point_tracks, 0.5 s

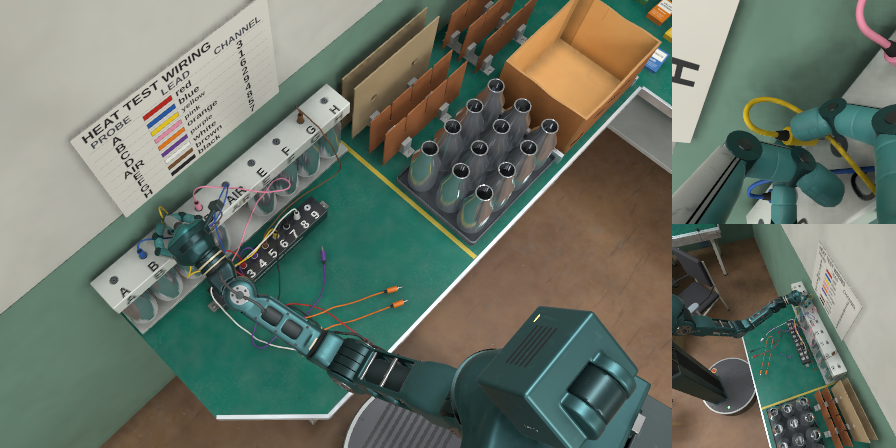R -361 -12 1333, -69 -46 57, 22 61 76, 23, tips 0 29 104, 13 7 135, -14 8 138. Base. Camera 1505, 1 -39 -92
0: (193.7, 244.5, 1.265)
1: (156.9, 210.6, 1.317)
2: (165.8, 223.4, 1.350)
3: (0.000, 0.029, 0.104)
4: (0.013, 0.007, 0.135)
5: (-0.014, 0.008, 0.138)
base: (0.000, 0.000, 0.000)

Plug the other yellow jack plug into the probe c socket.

0: (194.2, 245.5, 1.270)
1: (159.1, 213.8, 1.327)
2: (164.9, 222.2, 1.349)
4: (0.005, 0.003, 0.130)
5: (-0.002, 0.001, 0.128)
